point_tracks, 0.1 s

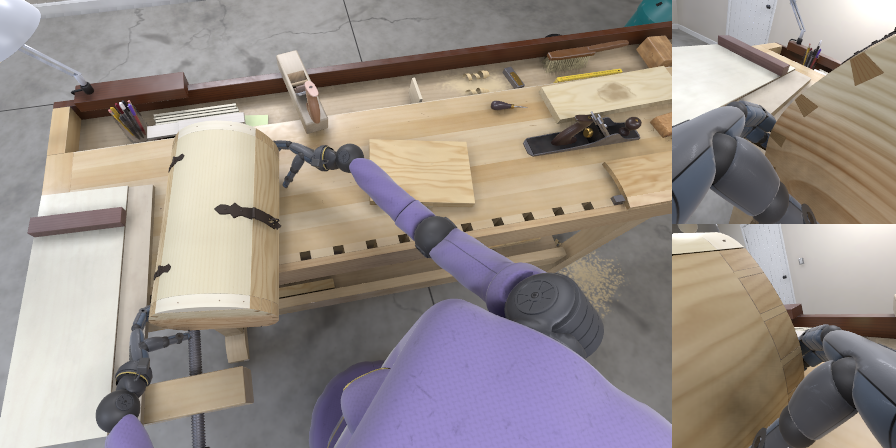R -153 -149 1041, -76 54 37, -47 -84 26, 83, tips 17 -11 104, 26 92 107, 7 92 107. L -368 220 873, 56 -32 77, 78 51 -36, 83, tips 17 11 104, 26 -92 107, 7 -92 107. Camera 1901, 1 -41 -91
0: (310.4, 138.7, 0.997)
1: (285.7, 182.6, 1.027)
2: (268.9, 151.5, 1.054)
3: (0.017, -0.011, 0.104)
4: (0.026, 0.092, 0.107)
5: (0.007, 0.092, 0.107)
10: (116.3, 352.7, 0.781)
11: (184.4, 336.2, 0.855)
12: (155.2, 308.4, 0.891)
13: (0.017, 0.011, 0.104)
14: (0.026, -0.092, 0.107)
15: (0.007, -0.092, 0.107)

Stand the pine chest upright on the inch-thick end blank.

0: (306.1, 143.7, 0.991)
1: (281.4, 187.6, 1.022)
2: (264.6, 156.2, 1.049)
10: (124.1, 343.5, 0.788)
11: (190.9, 327.9, 0.862)
12: (161.7, 300.6, 0.899)
